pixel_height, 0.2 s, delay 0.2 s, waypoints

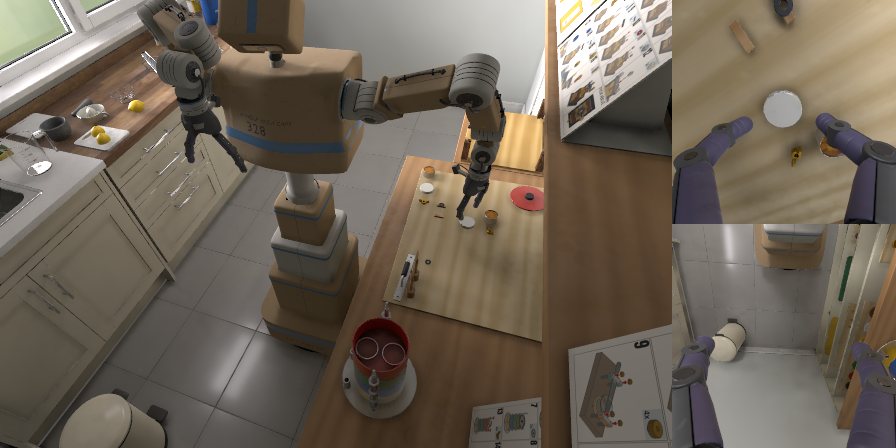R -334 565 734, 0 100 0, 95 0 -32, 126, tips 0 -74 146, 0 74 147. L 362 890 839, 0 100 0, 75 0 66, 60, tips 0 39 146, 0 -38 146. Base. Camera 957, -5 74 67, 100 7 0

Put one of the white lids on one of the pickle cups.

R215162392500500500500 L467219028500499501501t500500500i500500500 B499500500
